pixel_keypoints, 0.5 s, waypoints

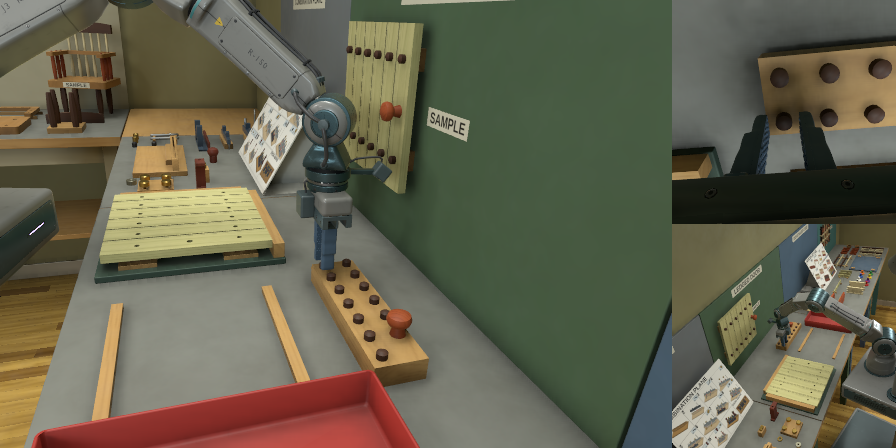R -19 54 787, -5 92 38, 32 38 -87, 26. Base. Camera 1212, 5 -92 -38

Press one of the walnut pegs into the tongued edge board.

R490449503485549489489556517 B500500500
